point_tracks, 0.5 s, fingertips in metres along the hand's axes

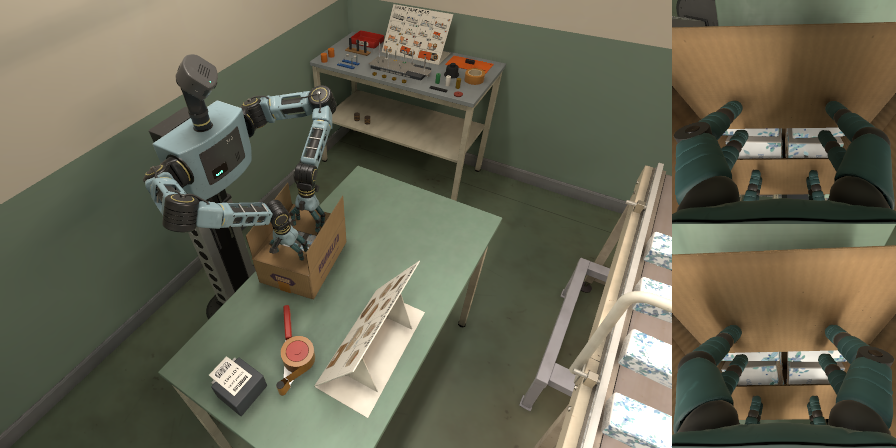R -164 93 1582, 13 58 81, -91 -25 32, 87, tips 19 -52 131, 19 51 131, -19 49 131, -19 -51 131. L -108 -3 1668, -1 80 61, 91 26 -32, 86, tips 19 51 131, 19 -51 131, -19 -50 131, -19 49 131. Base. Camera 1338, -6 -70 -72
0: (282.6, 229.9, 1.485)
1: (303.0, 252.5, 1.564)
2: (277.2, 244.6, 1.599)
3 thumb: (0.019, -0.052, 0.131)
4 index: (0.019, 0.051, 0.131)
5 middle: (-0.019, 0.049, 0.131)
6 ring: (-0.019, -0.051, 0.131)
10: (305.9, 196.2, 1.595)
11: (319.4, 225.8, 1.651)
12: (294.8, 218.7, 1.685)
13 thumb: (0.019, 0.051, 0.131)
14 index: (0.019, -0.051, 0.131)
15 middle: (-0.019, -0.050, 0.131)
16 ring: (-0.019, 0.049, 0.131)
base: (0.000, 0.000, 0.000)

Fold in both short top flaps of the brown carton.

0: (280.2, 221.0, 1.449)
1: (300.5, 244.8, 1.529)
2: (275.0, 237.0, 1.562)
3 thumb: (0.018, -0.049, 0.131)
4 index: (0.019, 0.050, 0.132)
5 middle: (-0.019, 0.050, 0.131)
6 ring: (-0.019, -0.051, 0.132)
10: (304.2, 186.9, 1.559)
11: (321.1, 218.3, 1.610)
12: (290.6, 208.9, 1.657)
13 thumb: (0.018, 0.085, 0.120)
14 index: (0.019, -0.093, 0.113)
15 middle: (-0.019, -0.084, 0.120)
16 ring: (-0.019, 0.085, 0.120)
